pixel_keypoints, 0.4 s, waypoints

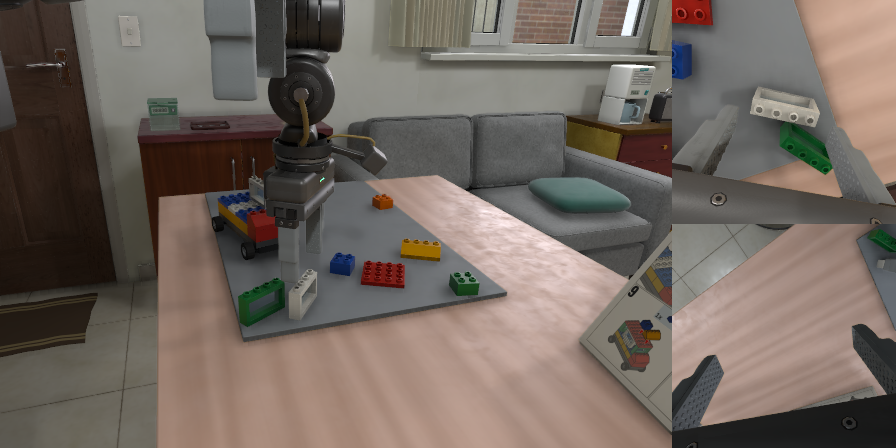R -48 -95 287, -2 92 38, 2 -38 92, 110. L -43 43 610, -3 93 38, -29 35 -89, 76. Base. Camera 1184, 2 -92 -38

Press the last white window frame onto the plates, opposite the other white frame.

R411063501 L466415499452575498479529498 B500500500
